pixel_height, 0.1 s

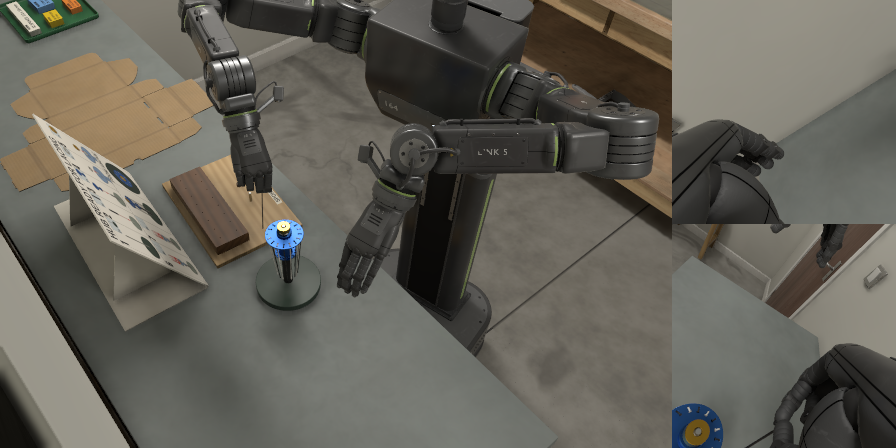R -128 849 812, 0 100 0, 33 0 -94, 0, tips 12 33 90, 16 42 92, 6 37 57, -8 35 51, -18 34 46. L 45 808 612, 0 100 0, 60 0 80, 81, tips 13 10 103, 18 -89 104, 3 -90 105, -11 -90 102, -24 -88 86. Base. Camera 1155, 0 76 65, 100 0 0

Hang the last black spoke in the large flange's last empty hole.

R266192296500500500500t504505498i501496498m500500500l499500499 L362262346 B500500500
